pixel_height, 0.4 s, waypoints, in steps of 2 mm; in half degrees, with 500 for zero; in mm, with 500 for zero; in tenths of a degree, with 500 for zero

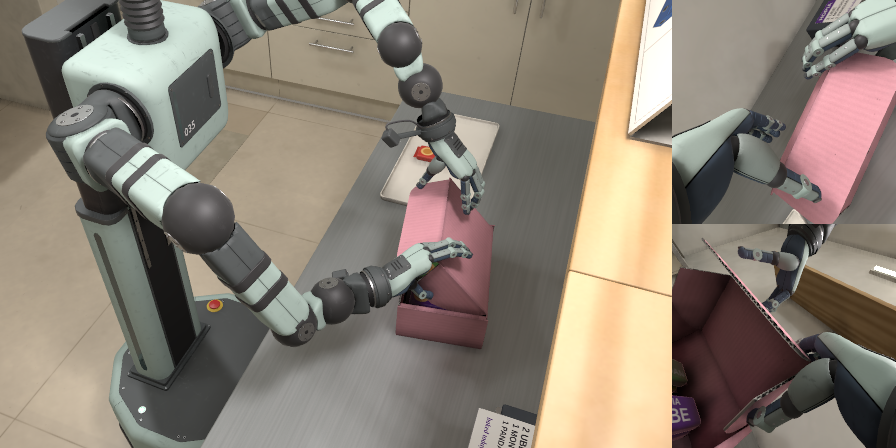R 167 807 733, 79 58 21, 49 -80 35, 81, tips 13 -7 102, 18 90 104, 3 90 105, -11 90 102. L 180 759 868, -13 99 7, -84 -14 53, 80, tips 13 7 104, 17 -85 105, 3 -86 105, -11 -86 102. Base. Camera 1779, -1 69 72, 100 1 0

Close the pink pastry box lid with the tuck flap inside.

R443271486500500500500t500501500i500498501m500500500r500500500 L443198508502499504499t500499500i500500500m500499500r500500500 B500500500
